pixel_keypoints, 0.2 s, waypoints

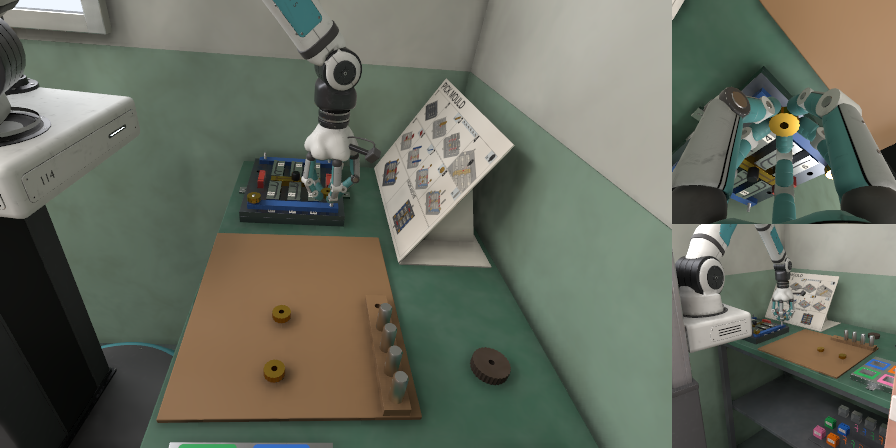R -17 -67 836, -8 83 56, -100 -9 0, 23, tips 0 -19 145, 18 -6 146, 12 16 146, -11 16 146, -18 -6 146. Base. Camera 502, 8 -82 -56

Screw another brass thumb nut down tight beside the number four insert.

R499369525501447526489448521t500517490i477510485m486479485r515478484l523509485 B500500500
